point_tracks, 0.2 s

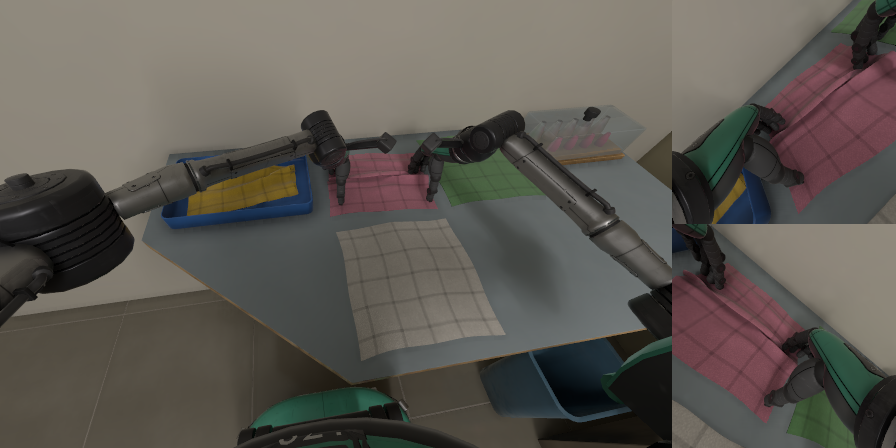R 206 -100 648, -8 65 76, -24 -75 61, 82, tips 15 0 126, 21 95 126, 4 98 125, -13 95 122, -28 97 106. L 13 -94 640, 7 63 77, -5 77 -63, 83, tips 15 2 124, 21 -98 126, 4 -95 125, -12 -95 121, -28 -96 106. Base. Head -9 46. Camera 471, 2 -60 -80
0: (439.5, 137.0, 0.557)
1: (430.5, 195.9, 0.617)
2: (411.9, 168.1, 0.680)
3: (0.015, 0.000, 0.126)
4: (0.021, 0.095, 0.126)
5: (0.004, 0.098, 0.125)
6: (-0.013, 0.095, 0.122)
7: (-0.028, 0.097, 0.106)
10: (337.6, 139.4, 0.547)
11: (339.9, 199.2, 0.607)
12: (341.3, 169.4, 0.673)
13: (0.015, 0.002, 0.124)
14: (0.021, -0.098, 0.126)
15: (0.004, -0.095, 0.125)
16: (-0.012, -0.095, 0.121)
17: (-0.028, -0.096, 0.106)
base: (0.000, 0.000, 0.000)
head: (-0.150, 0.801)

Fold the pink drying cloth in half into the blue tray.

0: (438.7, 136.5, 0.559)
1: (429.5, 194.8, 0.620)
2: (411.5, 167.5, 0.681)
3: (0.015, 0.000, 0.124)
4: (0.021, 0.093, 0.125)
5: (0.004, 0.093, 0.125)
6: (-0.013, 0.090, 0.122)
7: (-0.027, 0.093, 0.108)
10: (337.6, 138.8, 0.549)
11: (339.9, 196.9, 0.613)
12: (341.2, 169.7, 0.672)
13: (0.015, -0.003, 0.124)
14: (0.021, -0.093, 0.126)
15: (0.004, -0.090, 0.125)
16: (-0.012, -0.090, 0.121)
17: (-0.028, -0.092, 0.108)
head: (-0.153, 0.801)
